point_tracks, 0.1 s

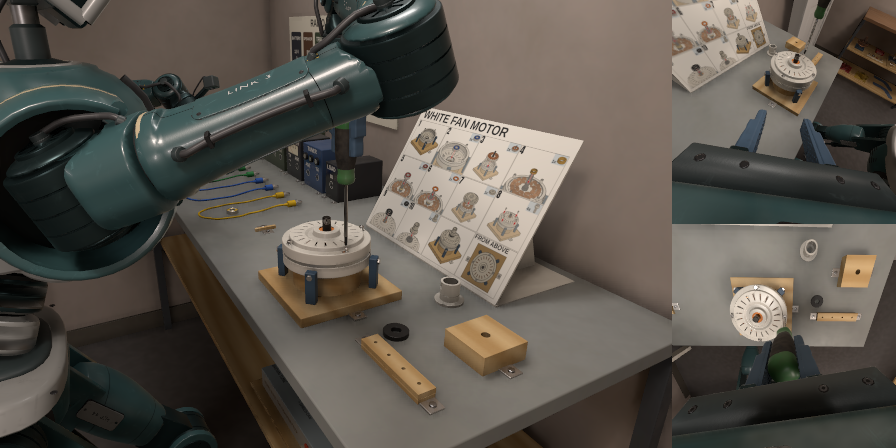R 17 -116 752, 1 93 37, 67 27 -70, 29. L -207 -128 999, 65 70 -29, -62 28 -73, 48. Base. Camera 436, 0 -93 -36
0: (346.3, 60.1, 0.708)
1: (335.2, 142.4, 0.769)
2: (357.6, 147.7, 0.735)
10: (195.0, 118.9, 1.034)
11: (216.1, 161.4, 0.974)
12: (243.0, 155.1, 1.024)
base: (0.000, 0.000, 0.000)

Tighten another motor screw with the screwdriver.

0: (345.8, 60.8, 0.708)
1: (338.8, 145.1, 0.756)
2: (352.3, 146.2, 0.749)
10: (195.0, 118.9, 1.034)
11: (216.2, 161.4, 0.974)
12: (243.0, 155.1, 1.024)
